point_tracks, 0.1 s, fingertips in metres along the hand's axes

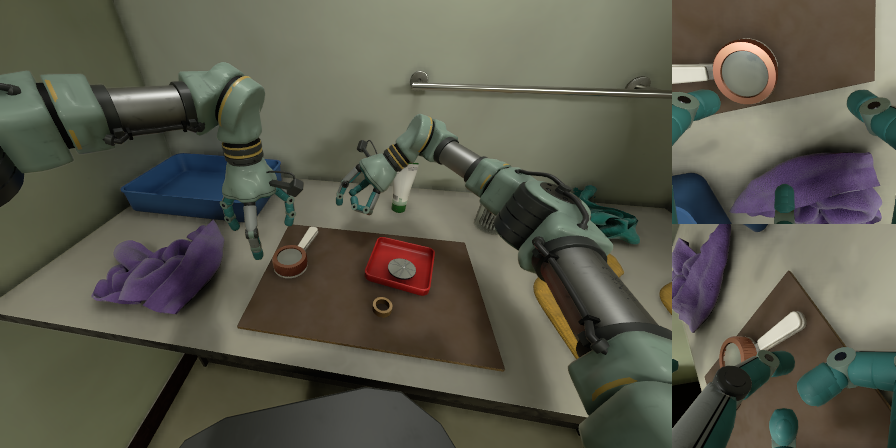R 13 -57 674, -74 56 37, 67 57 48, 10, tips 0 1 146, 16 10 108, -17 10 108. L -146 14 529, 0 80 60, 13 59 -79, 104, tips 0 60 147, 52 -30 147, -53 -30 147. Base. Camera 1298, 0 -80 -60
0: (379.2, 169.6, 0.630)
1: (336.3, 196.3, 0.667)
2: (344.2, 203.7, 0.681)
3 thumb: (0.000, 0.001, 0.146)
4 index: (0.016, 0.010, 0.108)
5 middle: (-0.017, 0.010, 0.108)
10: (247.7, 174.2, 0.457)
11: (256.7, 252.1, 0.479)
12: (262.3, 212.4, 0.578)
13 thumb: (0.000, 0.060, 0.147)
14 index: (0.052, -0.030, 0.147)
15 middle: (-0.053, -0.030, 0.147)
base: (0.000, 0.000, 0.000)

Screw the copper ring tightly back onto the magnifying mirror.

0: (378.6, 169.8, 0.630)
1: (335.7, 196.5, 0.667)
2: (343.6, 203.9, 0.682)
3 thumb: (0.000, 0.000, 0.146)
10: (247.9, 174.7, 0.456)
11: (256.8, 252.7, 0.478)
12: (262.5, 212.8, 0.577)
